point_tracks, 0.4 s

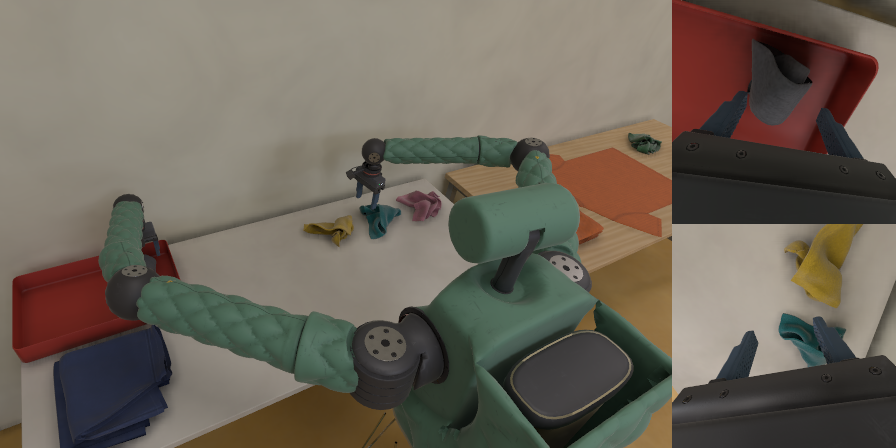R 112 -88 1635, -9 76 64, -63 -54 55, 69. L -655 108 1498, -8 76 65, 87 -26 41, 87. Base. Camera 1990, 9 -76 -65
0: (369.8, 172.1, 1.558)
1: (373.5, 205.5, 1.610)
2: (357.2, 193.1, 1.660)
10: (134.0, 228.4, 1.420)
11: (158.1, 250.4, 1.520)
12: (124.9, 259.6, 1.476)
base: (0.000, 0.000, 0.000)

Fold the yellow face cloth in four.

0: (369.6, 172.1, 1.559)
1: (373.3, 205.5, 1.611)
2: (357.0, 193.1, 1.660)
10: (130.9, 217.6, 1.368)
11: (156.0, 241.2, 1.468)
12: (121.6, 250.4, 1.424)
